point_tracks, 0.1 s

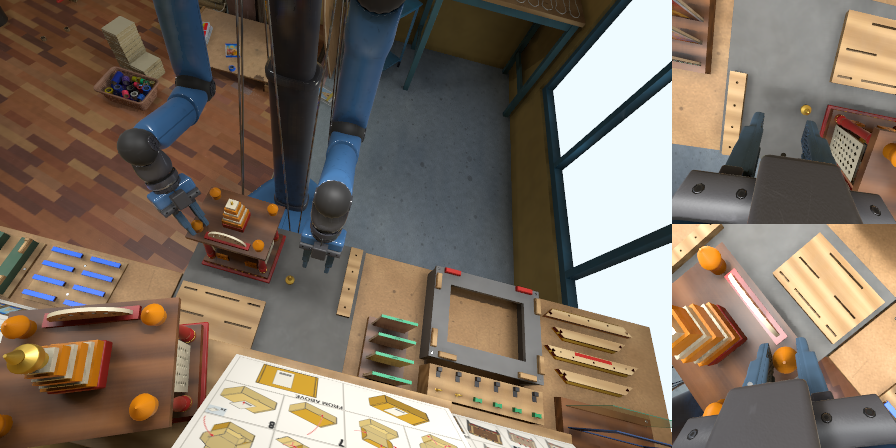R -343 2 834, 26 71 65, -67 62 -40, 28. L -47 97 833, -18 65 73, -97 -26 -1, 44. Base. Camera 1822, 13 -45 -89
0: (167.4, 185.8, 0.756)
1: (203.8, 218.0, 0.844)
2: (187.6, 229.9, 0.825)
10: (323.6, 231.5, 0.745)
11: (303.4, 259.1, 0.833)
12: (328.5, 265.8, 0.833)
base: (0.000, 0.000, 0.000)

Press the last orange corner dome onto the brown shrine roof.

0: (167.5, 185.8, 0.756)
1: (199.2, 221.3, 0.839)
2: (192.4, 226.3, 0.831)
10: (323.7, 231.4, 0.745)
11: (303.4, 259.1, 0.833)
12: (328.5, 265.7, 0.833)
